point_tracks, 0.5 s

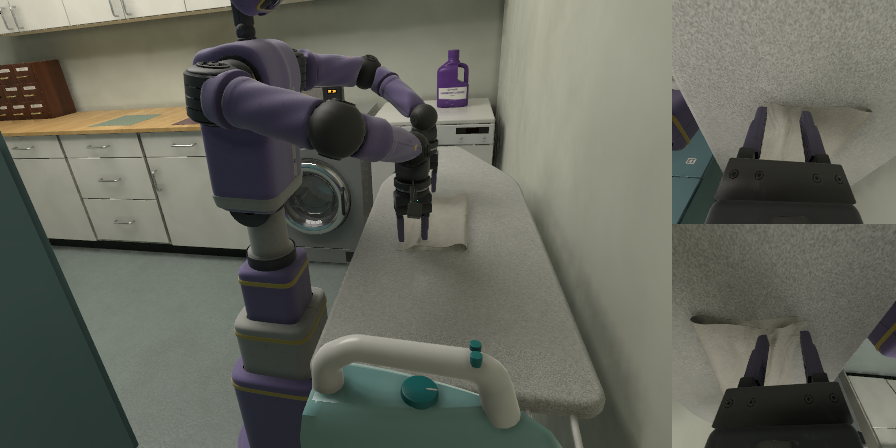R 156 21 844, 9 90 43, -100 9 3, 36. L 227 -95 1071, 9 90 43, 97 2 -25, 38. Camera 1307, -9 -90 -43
0: (411.1, 177.5, 0.792)
1: (425.5, 232.1, 0.843)
2: (398.0, 234.4, 0.844)
10: (422.9, 140.4, 1.020)
11: (434.3, 186.2, 1.064)
12: (411.4, 186.1, 1.078)

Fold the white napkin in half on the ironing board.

0: (393.0, 137.7, 0.766)
1: (416.7, 195.8, 0.817)
2: (372.2, 199.4, 0.820)
10: (408.5, 109.0, 0.994)
11: (427.0, 157.2, 1.034)
12: (391.7, 157.7, 1.056)
